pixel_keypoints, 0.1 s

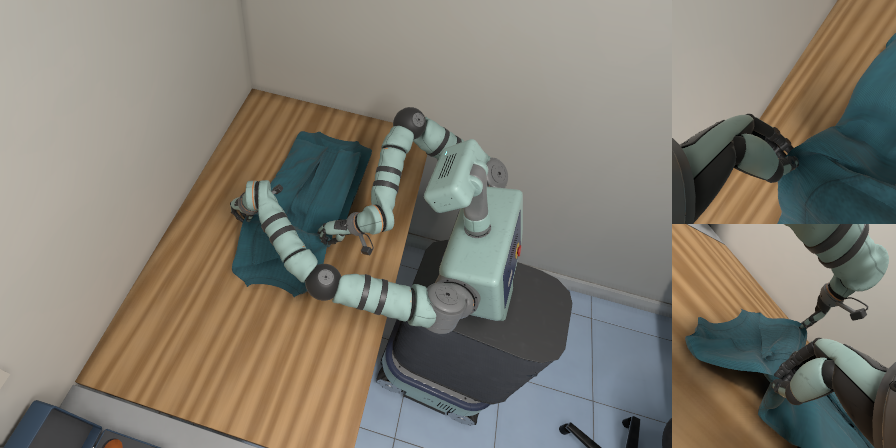R -21 53 1367, -22 50 83, -95 -32 -6, 0, tips 13 37 102, 16 49 105, 3 49 104. L -271 -16 1396, 5 60 80, 86 38 -34, 1, tips 15 -34 103, 19 -46 104, 4 -48 104. Base. Camera 2061, 5 -55 -83

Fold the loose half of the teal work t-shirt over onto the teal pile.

R503484500497518500491515500t501512495i500489496m500496498 L403443499414484501410481499t500485494i498512495m500504498 B500500500
